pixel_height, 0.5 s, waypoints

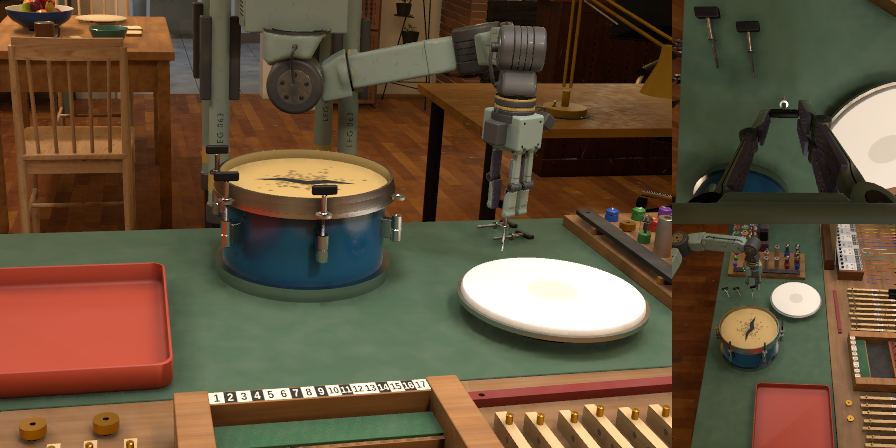R 292 453 1436, 0 100 0, 56 0 -83, 35. Base. Camera 554, 1 33 94, 100 -4 0

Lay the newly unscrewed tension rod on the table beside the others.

R503207088500500500495 B500500500
